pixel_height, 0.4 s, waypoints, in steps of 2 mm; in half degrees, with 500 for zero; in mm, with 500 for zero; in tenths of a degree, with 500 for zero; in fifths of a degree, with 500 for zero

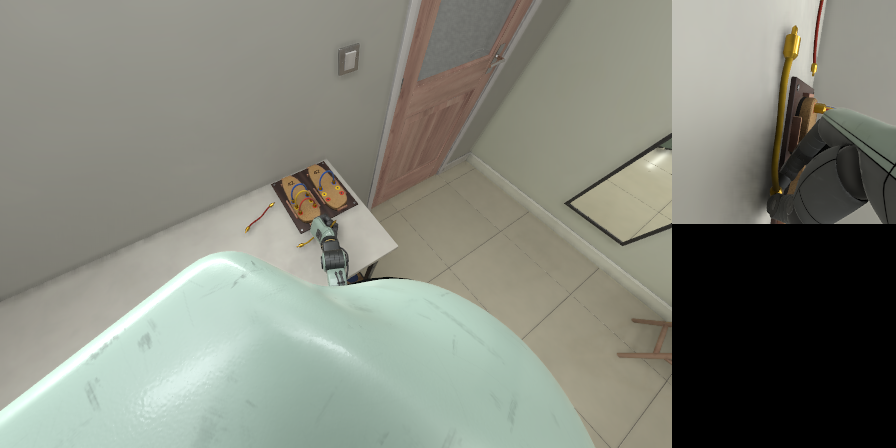R -17 815 468, 44 56 71, -85 0 53, 0, tips 19 41 148, 22 69 150, 8 52 83, -14 48 74. Base. Head 43 60. Camera 1653, 0 87 50, 100 0 0

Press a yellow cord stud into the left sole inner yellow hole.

R331221427t501507498i501492498m500500495r500502495 B500500500
